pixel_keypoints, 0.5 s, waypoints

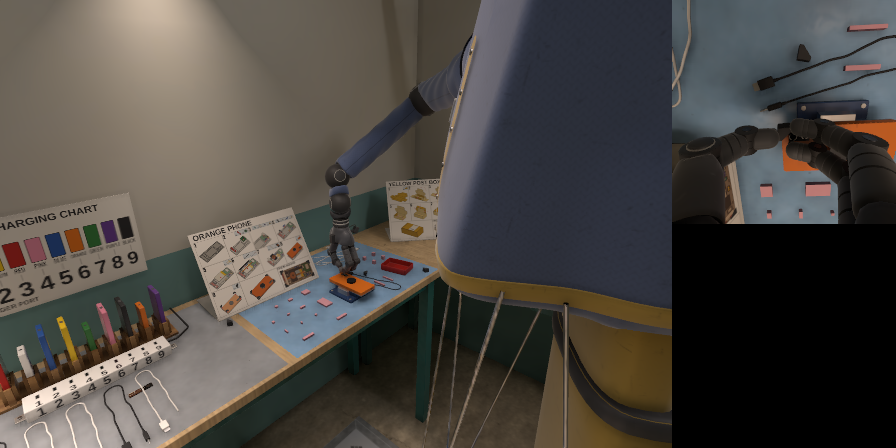R 25 173 1380, 4 94 33, 61 24 -76, 9, tips 0 -17 158, 15 16 160, -15 13 159. Base. Camera 676, -5 -94 -33

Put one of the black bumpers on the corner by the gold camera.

R504525502504568499507570505t500502499i500497499m500500500 B500500500
